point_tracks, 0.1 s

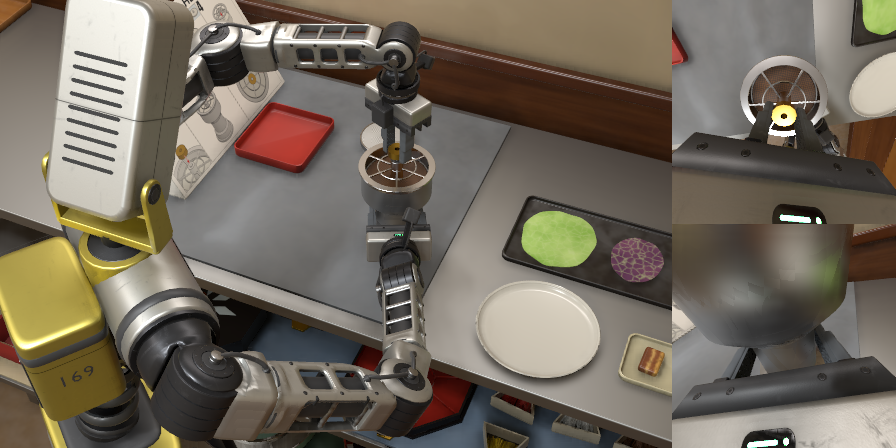R 110 -22 1666, 1 -58 82, 100 -2 -2, 74. L 105 -127 1559, 4 71 71, 65 52 -55, 30. Base. Camera 1250, -3 -71 -71
0: (398.2, 250.1, 1.568)
1: (369.2, 211.3, 1.668)
2: (420.9, 210.1, 1.665)
10: (397.1, 91.5, 1.474)
11: (406.4, 155.4, 1.545)
12: (386.2, 141.5, 1.573)
base: (0.000, 0.000, 0.000)

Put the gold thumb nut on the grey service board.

0: (398.3, 249.9, 1.569)
1: (372.0, 211.0, 1.668)
2: (418.4, 210.0, 1.666)
10: (397.1, 89.5, 1.471)
11: (400.5, 149.4, 1.551)
12: (392.2, 143.7, 1.562)
